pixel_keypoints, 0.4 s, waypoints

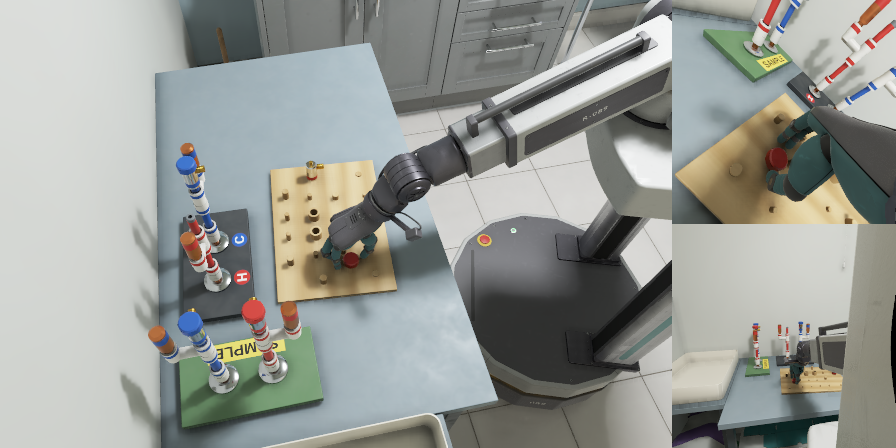R 29 68 1098, 2 55 84, -96 25 -14, 43, tips 15 19 122, 24 77 123, 6 76 123, -9 31 78, -18 32 70. Base. Camera 1803, -2 -55 -84

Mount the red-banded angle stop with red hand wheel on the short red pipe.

R513501502525544501500554502t500504500i500493500m500496500r500500500l500500500 B500501500
